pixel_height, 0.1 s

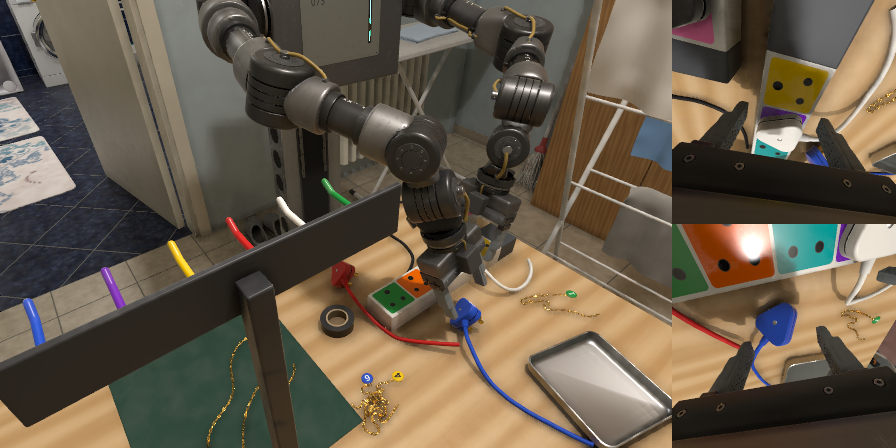R 213 543 503, 37 92 -9, 71 -22 67, 76. L 261 555 654, -21 96 -17, 62 -1 -79, 84. Camera 618, -1 61 79, 100 2 0

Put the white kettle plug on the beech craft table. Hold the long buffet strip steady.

R456279099497481504508 L473227096494487505488
